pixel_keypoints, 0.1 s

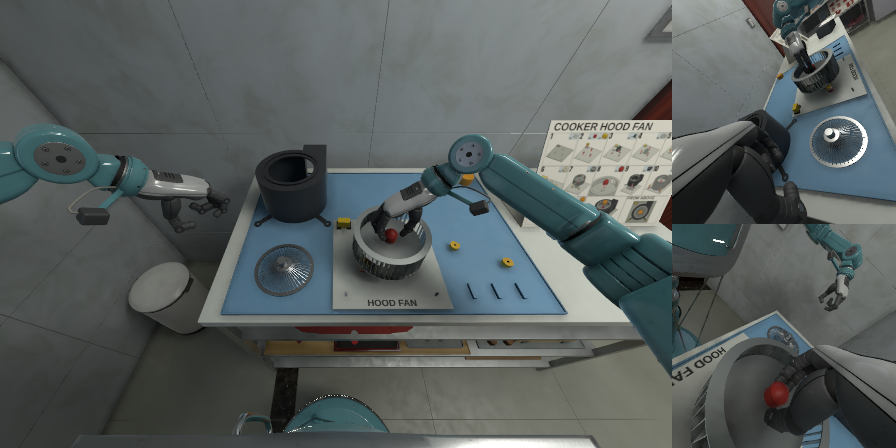R 138 20 534, 0 66 75, -100 3 -3, 33, tips 15 24 125, 25 73 126, 7 73 126. L -274 -3 475, -1 66 75, -78 47 -42, 21, tips 17 -22 106, 17 -72 108, 6 -43 74. Base. Head 0 49. Camera 1331, 0 -66 -75

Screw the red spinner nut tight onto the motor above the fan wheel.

R566450516567507514543508514t500497500i499500499m500501500 L342427503363502505379491499t500500501i500500500m500500500 B500500500 E499501
